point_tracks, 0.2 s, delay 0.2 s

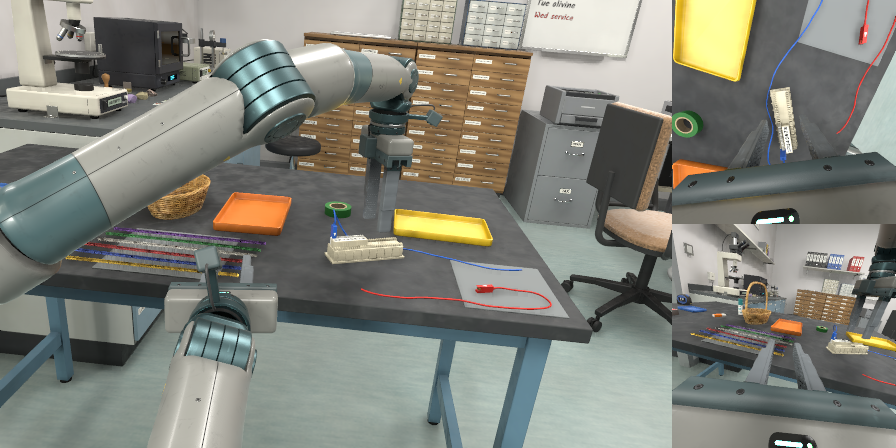R -155 60 762, -13 -29 95, 99 3 14, 34. L 77 -10 981, -8 93 36, 33 37 -87, 58. Camera 1241, 8 -93 -37
0: (223.4, 299.0, 0.648)
1: (210.9, 263.5, 0.758)
2: (248.4, 264.3, 0.765)
10: (382.9, 155.9, 0.937)
11: (384.1, 225.3, 0.947)
12: (367.7, 210.4, 1.015)

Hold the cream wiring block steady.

0: (223.3, 299.2, 0.648)
1: (210.8, 263.7, 0.758)
2: (248.3, 264.4, 0.766)
10: (381.7, 169.1, 0.946)
11: (383.1, 237.7, 0.956)
12: (366.5, 222.1, 1.024)
